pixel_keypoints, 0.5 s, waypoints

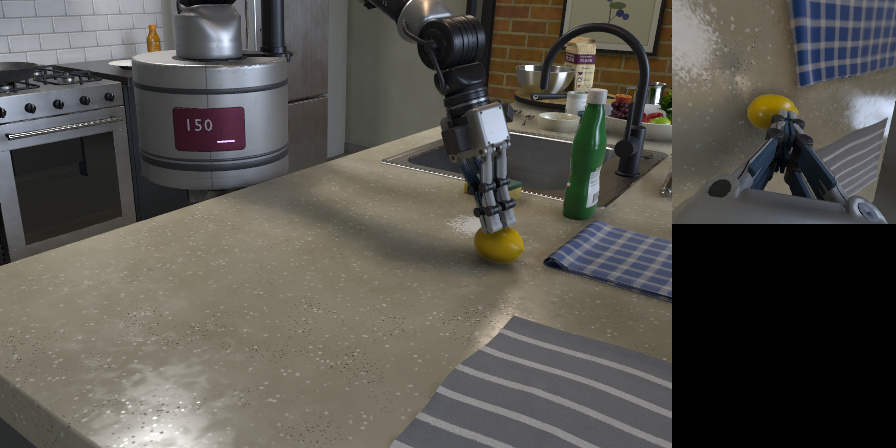R 233 -10 928, 27 96 9, 46 -4 -89, 0. Camera 1310, 1 -93 -35

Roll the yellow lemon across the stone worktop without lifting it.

R614365468631489470639488468
